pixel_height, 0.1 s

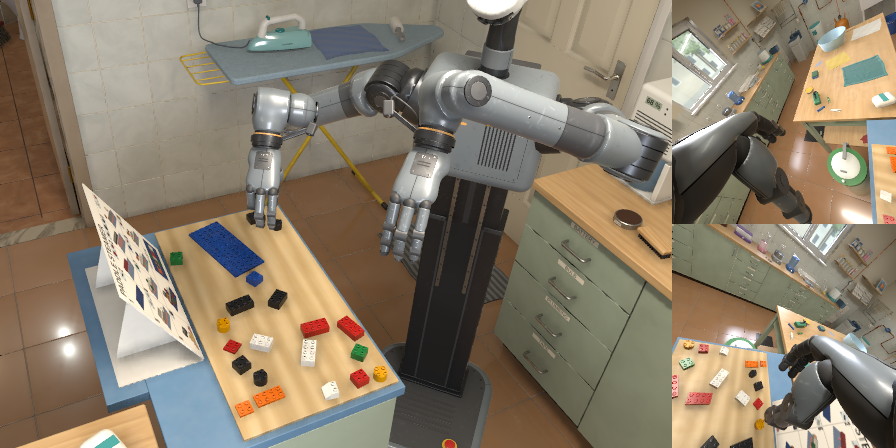R -97 839 1100, 0 100 1, -11 1 -99, 55, tips 17 10 124, 27 82 125, 6 81 125, -13 40 67. L 142 653 826, 0 100 0, 35 0 94, 96, tips 17 13 122, 29 -106 123, 6 -107 125, -18 -107 121. Camera 1191, 3 62 79, 100 -5 0

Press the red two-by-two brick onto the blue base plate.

R284232317499488500495t500505500i500496500m500496500r500500499 L402228539
